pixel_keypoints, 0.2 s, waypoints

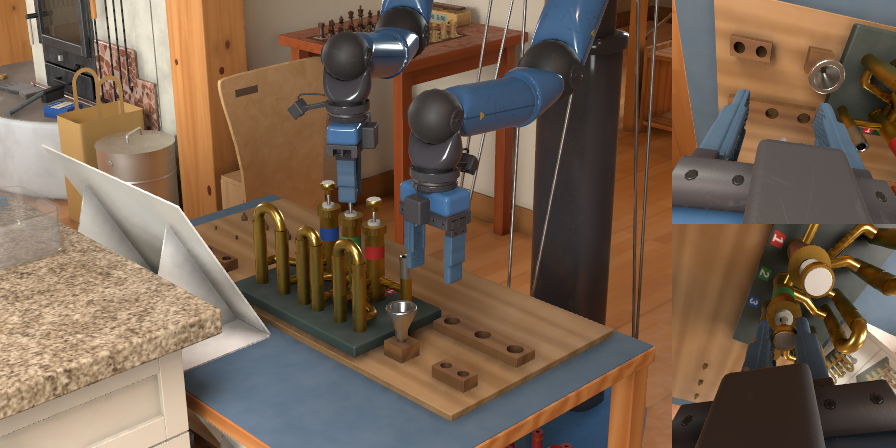R 22 -53 1809, 3 93 37, -23 37 -90, 23. L 141 60 1606, 2 93 37, -65 -26 71, 64. Base. Camera 829, -3 -93 -37

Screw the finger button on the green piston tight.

R511344500517447493509453507 L597444500 B500500500
